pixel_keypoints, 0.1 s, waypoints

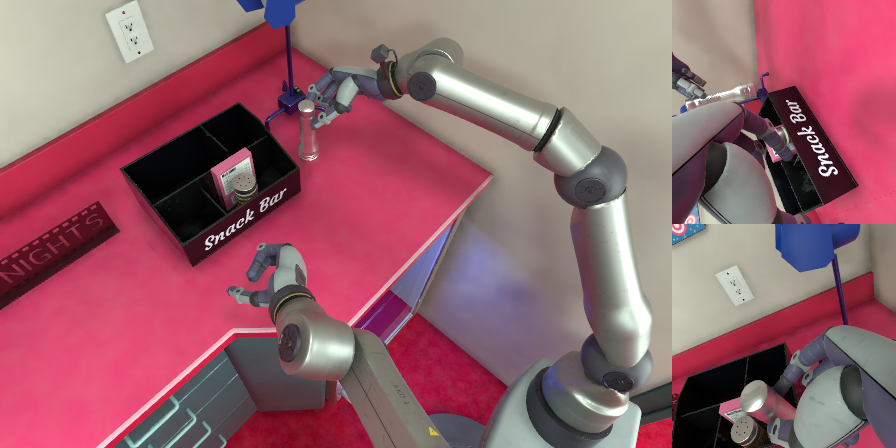R -45 -204 851, -72 65 25, -40 -68 62, 0, tips 13 34 136, 24 69 138, 6 32 79, -11 28 70. L -146 84 752, -82 0 58, -43 66 -61, 32, tips 16 -14 137, 26 -88 138, 6 -37 98, -11 -31 88. Camera 851, 3 -54 -84

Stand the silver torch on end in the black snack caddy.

R502266494453333490451326486t512538483i497462479r500500500 L467580500405588502420559498t500500500i500500500m500500500r500500500
